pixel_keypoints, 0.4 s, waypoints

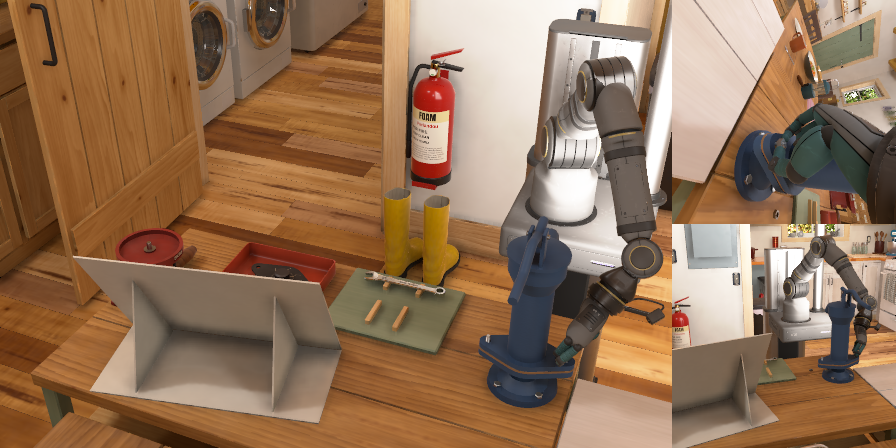R 386 232 1424, -29 69 67, -67 35 -65, 3, tips 14 27 90, 15 48 91, 6 37 54. Base. Camera 1035, -2 -85 -53

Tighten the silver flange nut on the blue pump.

R751661483730699497719697507t501507497i501495497m500500500 B500500500
